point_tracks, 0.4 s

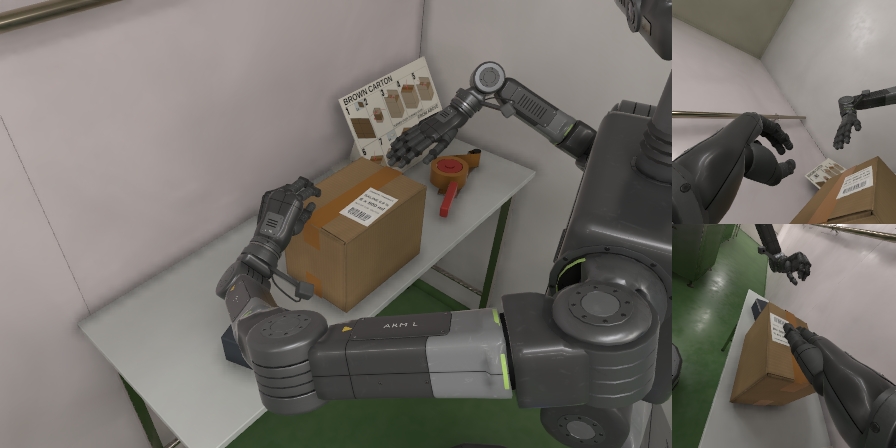R 215 -130 1245, -14 81 57, -88 16 -45, 30, tips 56 104 74, 26 144 97, 4 153 102, -18 144 97, -40 123 85. L -47 -46 1039, 41 -32 85, -13 91 40, 13, tips 15 -33 124, 24 -60 125, 7 -61 125, -10 -40 66, -22 -39 59. Base. Camera 1705, -2 -77 -64
0: (443.6, 116.7, 1.177)
1: (438.8, 164.3, 1.256)
2: (421.3, 166.8, 1.233)
3: (0.056, 0.104, 0.074)
4: (0.026, 0.144, 0.097)
5: (0.004, 0.153, 0.102)
6: (-0.018, 0.144, 0.097)
7: (-0.040, 0.123, 0.085)
10: (278.2, 218.7, 0.937)
11: (309.2, 206.9, 1.045)
12: (311.1, 190.8, 1.032)
13: (0.015, -0.033, 0.124)
14: (0.024, -0.060, 0.125)
15: (0.007, -0.061, 0.125)
16: (-0.010, -0.040, 0.066)
17: (-0.022, -0.039, 0.059)
base: (0.000, 0.000, 0.000)

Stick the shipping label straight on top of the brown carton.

0: (428.2, 141.9, 1.185)
1: (427.6, 186.2, 1.267)
2: (410.3, 190.8, 1.246)
4: (0.026, 0.143, 0.097)
6: (-0.018, 0.145, 0.097)
10: (277.8, 219.1, 0.937)
11: (308.8, 207.0, 1.046)
12: (310.8, 191.1, 1.032)
13: (0.016, -0.033, 0.124)
17: (-0.021, -0.039, 0.059)
